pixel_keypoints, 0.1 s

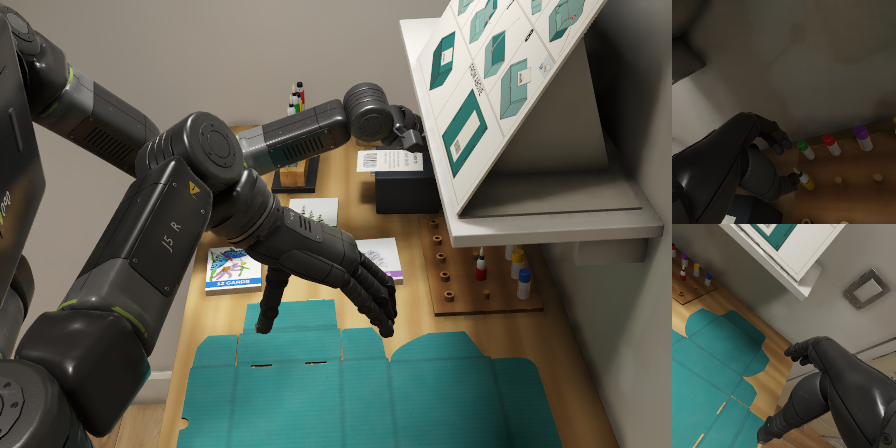R -13 93 868, 5 84 54, 99 -9 5, 96, tips 15 -12 123, 21 106 124, 4 106 125, -13 107 122, -28 104 102. L 216 -64 1418, 37 77 51, -86 49 -12, 33, tips 15 -23 124, 24 -70 126, 6 -70 125, -10 -40 66, -22 -40 59. Base. Camera 807, -5 -84 -54

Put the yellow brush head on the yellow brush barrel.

R479486500 L610352501617454502642434502t500500501i500500500m500500500r500500500l500500500 B500500500
